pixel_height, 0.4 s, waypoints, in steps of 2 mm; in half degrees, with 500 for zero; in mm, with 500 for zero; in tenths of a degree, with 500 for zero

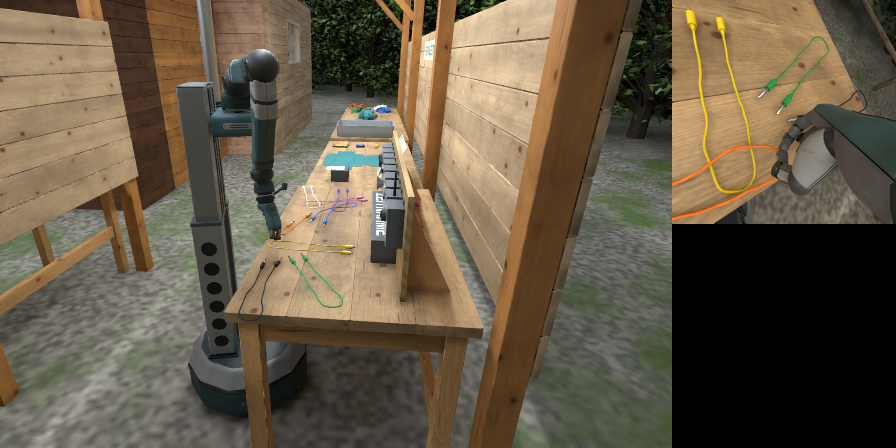R -228 611 1299, -15 93 33, 39 36 -85, 0, tips 18 39 107, 20 53 108, 6 45 63. Base. Camera 1509, 0 39 92, 100 -1 0

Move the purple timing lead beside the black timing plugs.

R268251425472508488500t501512493i501489493m500500501 B500500500
